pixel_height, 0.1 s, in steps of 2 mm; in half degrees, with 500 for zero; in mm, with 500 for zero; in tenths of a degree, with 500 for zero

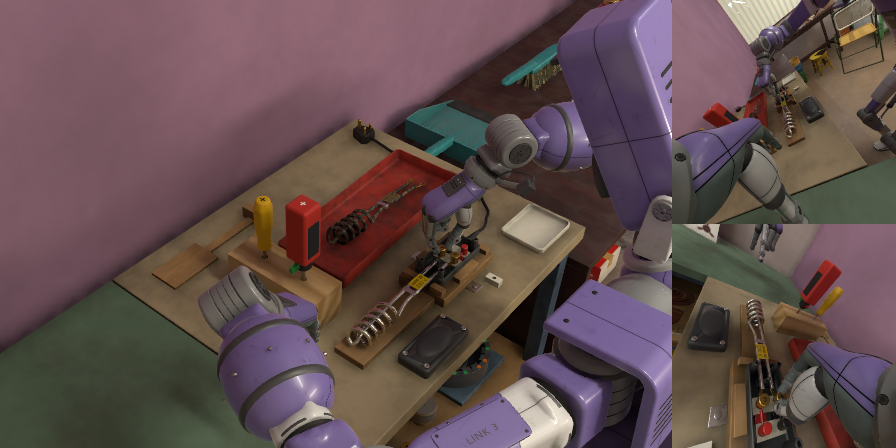R 209 1023 1168, 0 100 0, -97 0 -25, 1, tips 14 35 124, 17 58 125, 7 44 65, -10 41 58. L -37 943 829, -1 100 1, -49 0 -87, 66, tips 15 8 124, 16 -102 125, 6 -43 74, -10 -40 66. Base. Camera 1926, 1 64 77, 100 -2 0

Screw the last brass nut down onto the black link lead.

R442245452500525500499t506525489i504474487m500500497r500501498 L293359492500500500499t500500500i500500500m500500500r500500500 B500500500
